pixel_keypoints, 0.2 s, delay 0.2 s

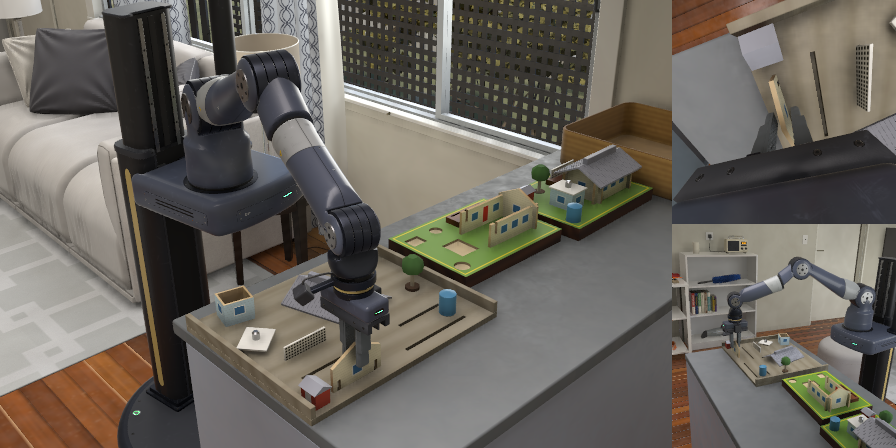R 31 208 1291, 3 89 45, -65 -32 69, 22. Base. Camera 822, -3 -89 -44

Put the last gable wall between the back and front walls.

R517602502 B500500500
